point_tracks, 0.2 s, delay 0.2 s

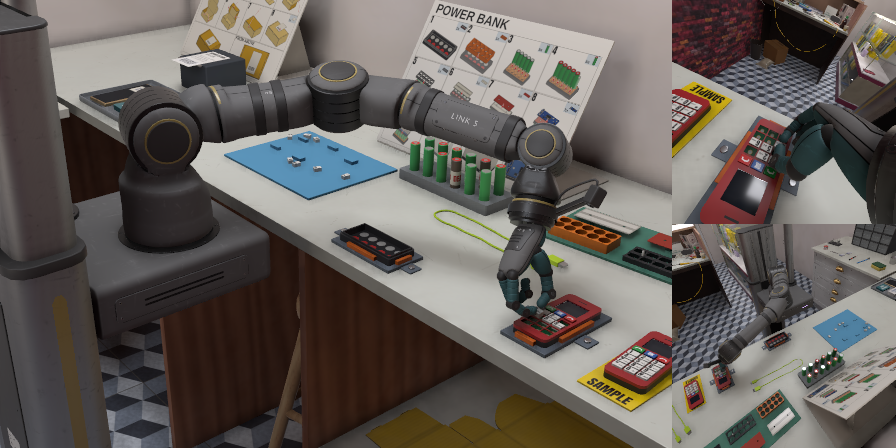R 262 116 1167, 33 93 17, -81 37 -45, 0, tips 15 29 90, 15 47 92, 6 37 58. Base. Camera 640, 0 -90 -44
0: (508.0, 226.9, 1.147)
1: (541.3, 309.0, 1.172)
2: (530.2, 315.5, 1.163)
3: (0.015, 0.029, 0.090)
4: (0.015, 0.047, 0.092)
5: (0.006, 0.037, 0.058)
base: (0.000, 0.000, 0.000)

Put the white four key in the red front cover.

0: (509.5, 227.3, 1.150)
1: (542.9, 308.6, 1.176)
2: (532.4, 315.2, 1.167)
3: (0.015, 0.032, 0.089)
4: (0.016, 0.044, 0.091)
